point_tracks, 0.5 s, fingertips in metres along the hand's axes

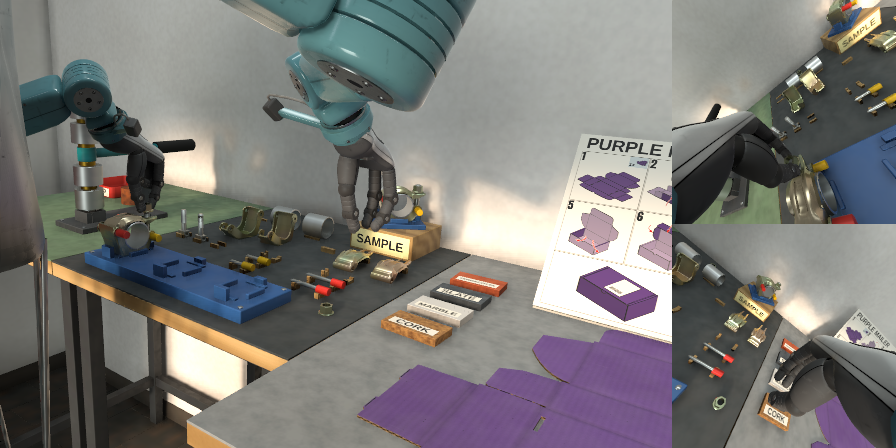R 36 -4 772, -6 96 26, 70 -14 70, 17, tips 15 31 124, 21 63 125, 4 63 125. L -335 -37 989, -6 97 25, -36 22 -91, 3, tips 17 -35 125, 16 -61 125, 7 -45 63. Base. Camera 335, 6 -97 -25
0: (368.4, 132.0, 0.741)
1: (352.4, 222.0, 0.759)
2: (370.3, 218.4, 0.785)
3 thumb: (0.015, 0.031, 0.124)
4 index: (0.021, 0.063, 0.125)
5 middle: (0.004, 0.063, 0.125)
10: (142.1, 133.2, 0.959)
11: (139.9, 203.2, 0.979)
12: (148.7, 200.8, 1.000)
13 thumb: (0.017, -0.035, 0.125)
14 index: (0.016, -0.061, 0.125)
15 middle: (0.007, -0.045, 0.063)
base: (0.000, 0.000, 0.000)

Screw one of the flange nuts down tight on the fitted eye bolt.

0: (368.3, 131.9, 0.742)
1: (352.2, 221.9, 0.759)
2: (370.4, 218.2, 0.785)
10: (142.5, 133.7, 0.960)
11: (138.5, 202.2, 0.989)
12: (150.1, 202.6, 0.991)
13 thumb: (0.018, -0.051, 0.119)
14 index: (0.018, -0.046, 0.120)
15 middle: (0.006, -0.045, 0.063)
